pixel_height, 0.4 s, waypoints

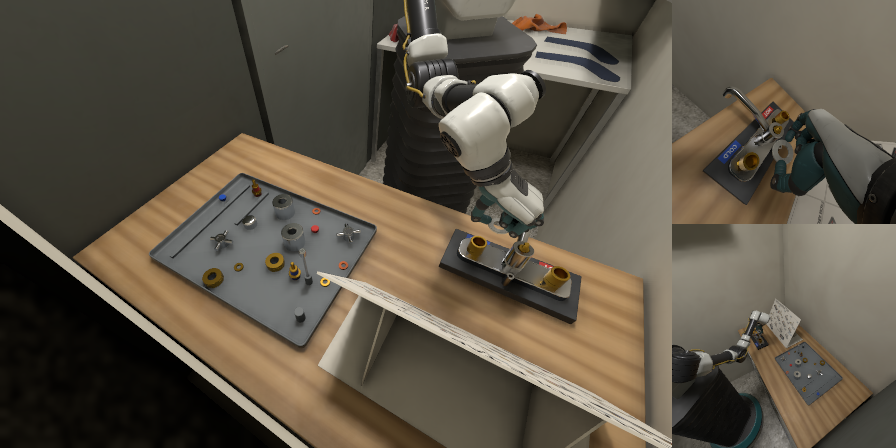R 283 448 360, -1 100 0, 93 1 -36, 19, tips 16 23 107, 17 69 108, 6 44 64, -10 43 57, -22 41 52. Base. Camera 589, -3 76 65, 100 4 0

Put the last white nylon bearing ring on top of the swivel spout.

R529241115500481499485t500503499i500494498m500500500r500499500l500500500 B500500499
